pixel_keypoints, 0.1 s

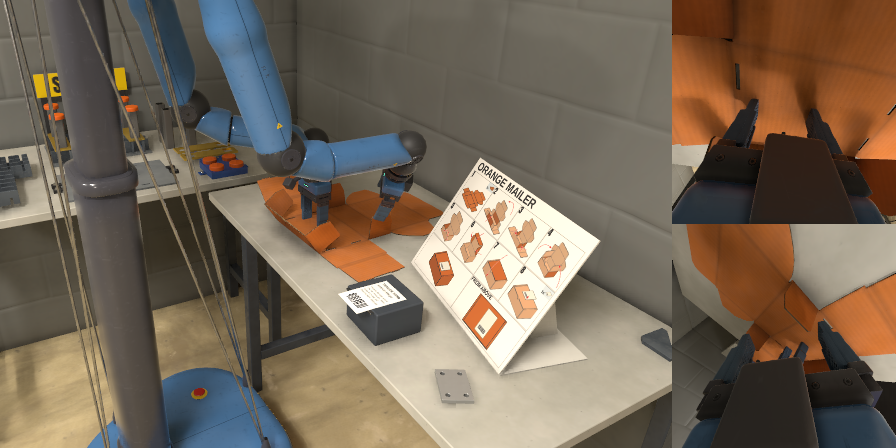R 118 -61 1511, -22 50 84, -14 84 -53, 92. L -60 -12 1619, -2 89 45, 54 38 -75, 70. Base. Camera 725, 3 -90 -44

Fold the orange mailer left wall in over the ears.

R556418507554443507538489498 L477439504485508504468489504
